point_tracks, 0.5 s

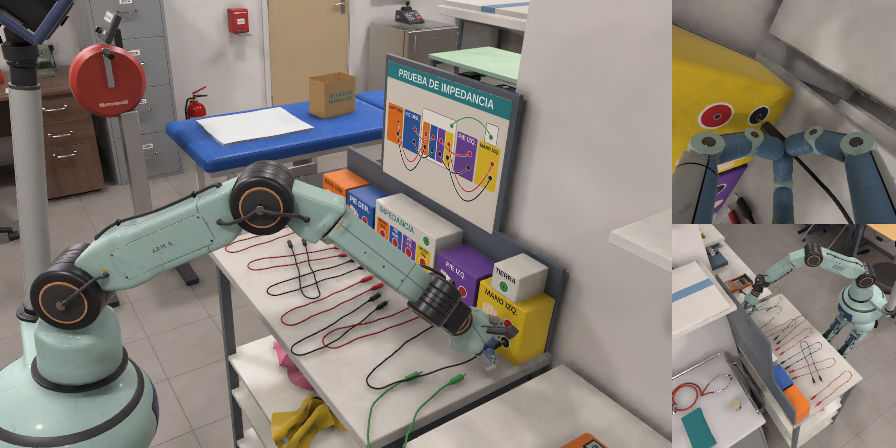R 314 256 1190, 56 49 67, -64 77 -3, 3, tips 0 -9 130, 9 4 133, -8 4 134. Camera 1677, 1 -88 -47
0: (464.2, 326.4, 1.110)
1: (491.9, 343.8, 1.191)
2: (485.0, 352.4, 1.190)
3: (0.000, -0.009, 0.130)
4: (0.009, 0.004, 0.133)
5: (-0.008, 0.004, 0.134)

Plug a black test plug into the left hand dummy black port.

0: (460.2, 327.7, 1.107)
1: (487.8, 345.5, 1.187)
2: (481.7, 353.2, 1.186)
4: (0.002, 0.001, 0.129)
5: (0.000, 0.001, 0.128)
